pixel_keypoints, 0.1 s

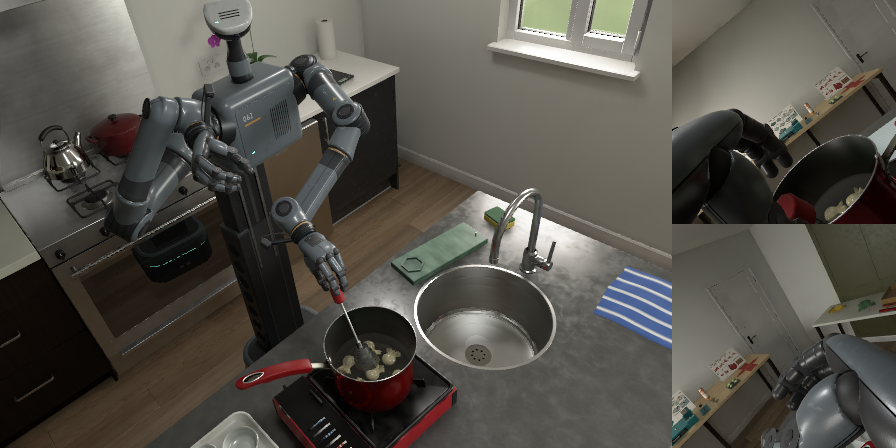R -187 -95 980, 87 47 -14, -42 57 -71, 28, tips 17 25 123, 26 69 125, 6 69 124, -13 40 67. L -10 151 1205, 41 90 16, -45 4 89, 52, tips 17 -11 123, 26 -79 124, 6 -80 125, -13 -40 65. Base. Camera 2100, -11 -78 -62

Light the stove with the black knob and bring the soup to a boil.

R353385500410418498398433503t500500500i500500500m500500500r500500499 L469501500485567498496569503t500498500i500500500m500500500r500500501 B500500500
